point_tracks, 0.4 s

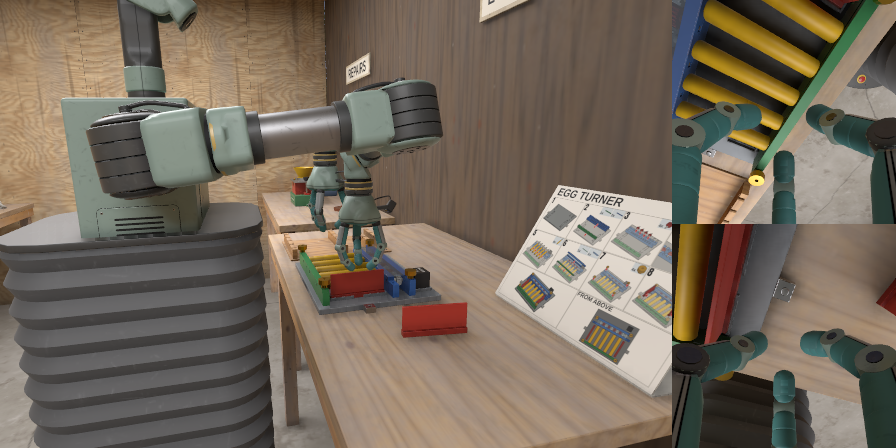R 53 84 909, 3 98 19, 8 18 -98, 30, tips 0 -23 147, 20 12 147, -20 12 147. L -24 0 1068, 2 98 21, -30 21 -93, 40, tips 0 28 147, 24 -14 147, -24 -14 146. Base. Camera 387, -2 -98 -21
0: (358.2, 207.1, 0.886)
1: (357.6, 258.2, 0.933)
2: (360.6, 264.5, 0.884)
3: (0.000, -0.023, 0.147)
4: (0.020, 0.012, 0.147)
5: (-0.020, 0.012, 0.147)
10: (324.5, 176.2, 1.042)
11: (321.9, 225.3, 1.040)
12: (329.3, 220.5, 1.096)
13: (0.000, 0.028, 0.147)
14: (0.024, -0.014, 0.147)
15: (-0.024, -0.014, 0.146)
base: (0.000, 0.000, 0.000)

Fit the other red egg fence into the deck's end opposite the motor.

0: (362.7, 204.6, 0.769)
1: (364.5, 263.1, 0.816)
2: (361.1, 270.8, 0.768)
3: (0.000, -0.023, 0.146)
5: (-0.021, 0.012, 0.147)
10: (355.8, 188.3, 0.954)
11: (355.2, 242.2, 0.950)
12: (358.0, 235.9, 1.008)
